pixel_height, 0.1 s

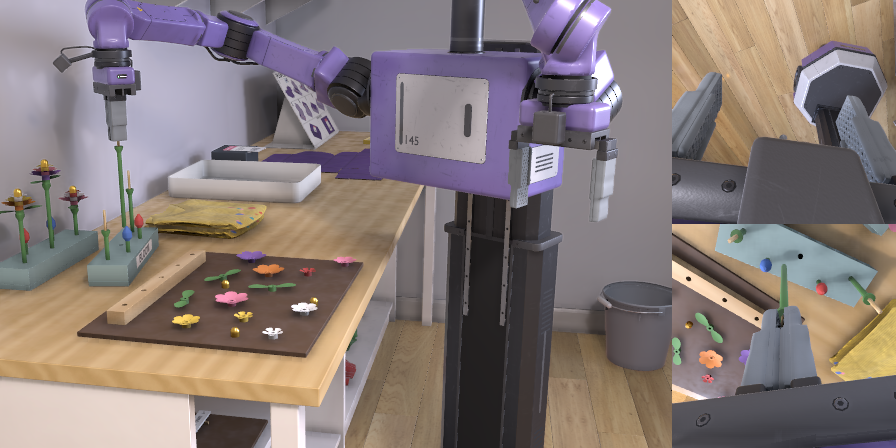R -402 225 1495, 0 100 -1, -54 1 84, 4. L 269 229 965, 0 100 0, -74 0 67, 94. Base. Camera 484, 0 26 97, 100 0 0

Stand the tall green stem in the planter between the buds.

R115144237500500500496 L556202254 B500500500
